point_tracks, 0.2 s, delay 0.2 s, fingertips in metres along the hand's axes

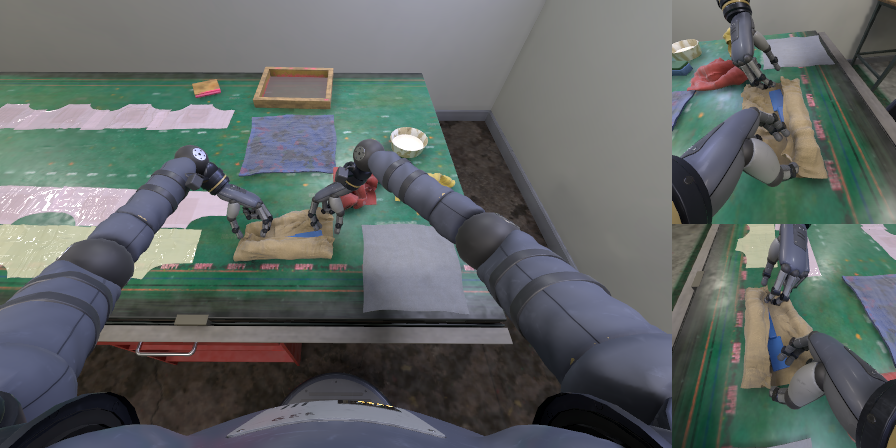R -24 8 734, 0 92 40, -88 -19 43, 43, tips 15 18 125, 24 75 126, 7 76 126, -10 40 66, -21 39 59. L -225 23 728, 3 91 41, -97 13 -21, 43, tips 15 -18 124, 23 -76 125, 6 -76 125, -10 -40 66, -22 -39 60. Base. Head 0 55. Camera 1504, 0 -57 -82
0: (325.6, 182.5, 0.686)
1: (336.5, 228.4, 0.721)
2: (316.3, 223.9, 0.748)
3 thumb: (0.015, 0.018, 0.125)
4 index: (0.024, 0.075, 0.126)
5 middle: (0.007, 0.076, 0.126)
6 ring: (-0.010, 0.040, 0.066)
7 little: (-0.021, 0.039, 0.059)
10: (242.8, 188.3, 0.679)
11: (238.1, 233.3, 0.722)
12: (262.6, 230.1, 0.735)
13 thumb: (0.015, -0.018, 0.124)
14 index: (0.023, -0.076, 0.125)
15 middle: (0.006, -0.076, 0.125)
16 ring: (-0.010, -0.040, 0.066)
17 little: (-0.022, -0.039, 0.060)
base: (0.000, 0.000, 0.000)
head: (0.001, 0.960)

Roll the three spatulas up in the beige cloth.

0: (327.0, 176.5, 0.667)
1: (337.7, 222.1, 0.717)
2: (316.7, 215.3, 0.745)
3 thumb: (0.015, 0.016, 0.125)
4 index: (0.024, 0.077, 0.125)
5 middle: (0.007, 0.078, 0.125)
10: (237.2, 183.3, 0.658)
11: (235.9, 227.4, 0.717)
12: (261.4, 222.1, 0.731)
13 thumb: (0.015, -0.016, 0.124)
14 index: (0.023, -0.077, 0.125)
15 middle: (0.006, -0.078, 0.125)
17 little: (-0.021, -0.039, 0.060)
